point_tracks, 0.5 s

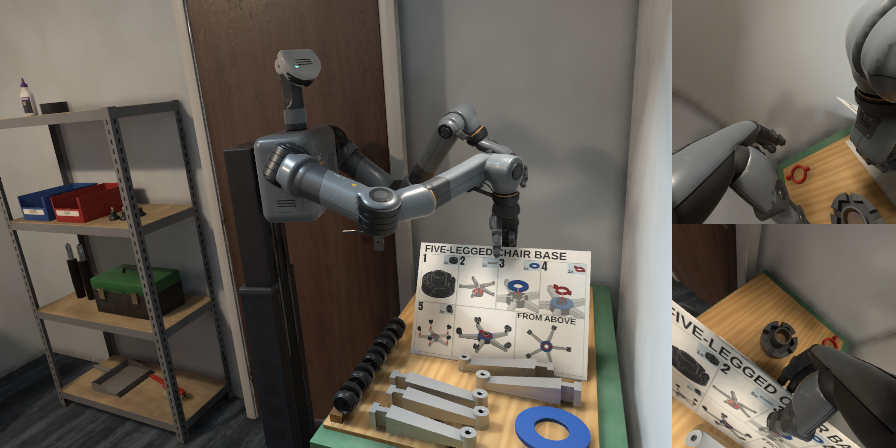R 422 76 1250, -12 98 -17, 42 20 89, 37, tips 17 20 124, 26 73 125, 6 73 125, -13 40 67. L 471 -116 1373, 11 96 26, -95 3 30, 96, tips 17 13 122, 29 -106 123, 6 -107 125, -18 -107 121. Base. Camera 1545, -10 -96 -28
0: (500.0, 207.3, 1.271)
1: (496.0, 250.5, 1.225)
2: (498.6, 253.7, 1.275)
3: (0.017, 0.020, 0.124)
4: (0.026, 0.073, 0.125)
5: (0.006, 0.073, 0.125)
6: (-0.013, 0.040, 0.067)
10: (499.0, 140.1, 1.342)
11: (478.6, 183.3, 1.391)
12: (521.6, 181.2, 1.355)
13: (0.017, 0.013, 0.122)
14: (0.029, -0.106, 0.123)
15: (0.006, -0.107, 0.125)
16: (-0.018, -0.107, 0.121)
base: (0.000, 0.000, 0.000)

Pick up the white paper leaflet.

0: (500.1, 209.3, 1.272)
1: (496.1, 252.6, 1.230)
2: (498.2, 255.4, 1.269)
3: (0.017, 0.027, 0.124)
4: (0.025, 0.068, 0.125)
5: (0.006, 0.068, 0.125)
6: (-0.013, 0.041, 0.067)
10: (498.9, 140.0, 1.342)
11: (478.5, 183.3, 1.391)
12: (521.5, 181.2, 1.355)
